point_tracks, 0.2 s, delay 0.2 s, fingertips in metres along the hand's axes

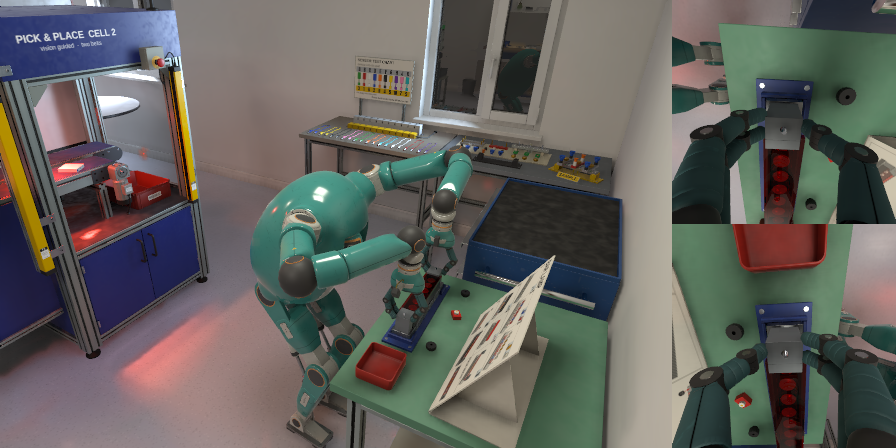R 187 247 1240, 0 89 46, -87 -23 44, 35, tips 0 -26 145, 12 26 146, -12 26 146. L 319 142 1449, -1 89 46, 87 23 -43, 35, tips 0 26 145, 12 -26 146, -12 -26 146. Base. Camera 874, 1 -89 -46
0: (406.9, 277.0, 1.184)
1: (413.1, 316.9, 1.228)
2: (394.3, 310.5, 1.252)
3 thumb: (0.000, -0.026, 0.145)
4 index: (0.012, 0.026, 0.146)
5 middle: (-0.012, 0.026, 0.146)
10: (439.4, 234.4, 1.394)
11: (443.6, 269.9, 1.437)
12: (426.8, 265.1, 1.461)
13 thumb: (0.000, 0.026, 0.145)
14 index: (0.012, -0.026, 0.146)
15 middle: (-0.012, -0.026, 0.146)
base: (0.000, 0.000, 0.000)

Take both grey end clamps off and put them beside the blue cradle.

0: (407.9, 267.6, 1.171)
1: (411.5, 307.5, 1.218)
2: (397.6, 302.8, 1.235)
3 thumb: (0.000, -0.011, 0.140)
4 index: (0.012, 0.014, 0.143)
5 middle: (-0.012, 0.015, 0.143)
10: (440.5, 226.6, 1.381)
11: (442.3, 261.9, 1.428)
12: (430.0, 258.5, 1.445)
13 thumb: (0.000, 0.016, 0.142)
14 index: (0.012, -0.018, 0.145)
15 middle: (-0.012, -0.018, 0.145)
